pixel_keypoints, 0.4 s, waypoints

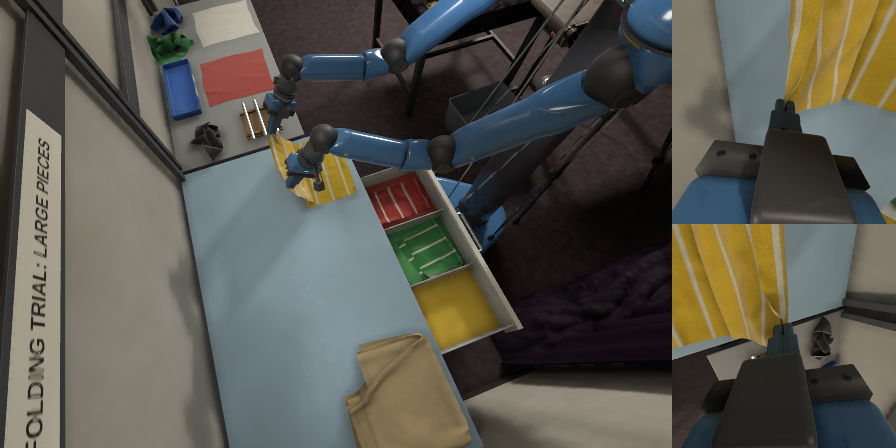R -222 -328 1098, -42 61 67, -78 14 -61, 3. L -141 -128 990, -49 41 77, 85 2 53, 2. Base. Camera 1826, -4 -41 -91

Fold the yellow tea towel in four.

R441326526430370517427369523 L464418531450449526442447519 B500500500
